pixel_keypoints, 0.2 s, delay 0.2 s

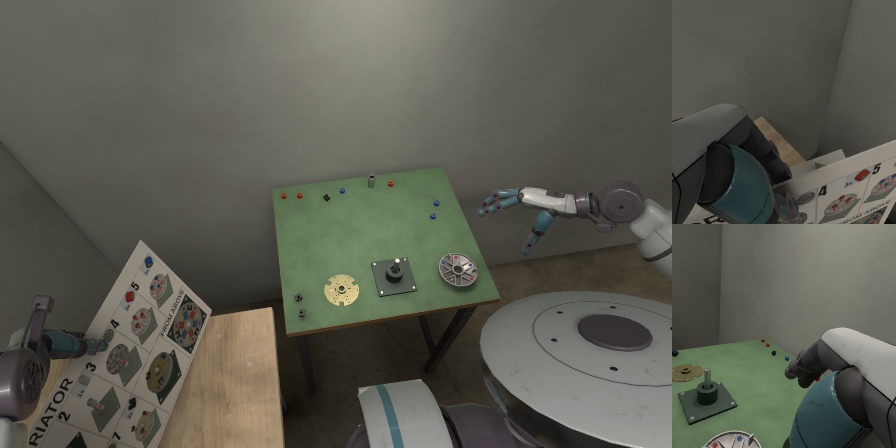R 433 14 1031, -49 62 62, -70 -70 15, 119, tips 21 -14 152, 30 130 154, 6 130 154. L -427 212 701, 32 23 92, 94 5 -34, 0, tips 22 -48 153, 29 -67 155, 6 -66 154. Base. Camera 1029, 0 -58 -81

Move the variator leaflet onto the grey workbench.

R704461500t500500500i500500500m500500500 L171723507247710508239709507t502489497i500507498m500504498 B500500500
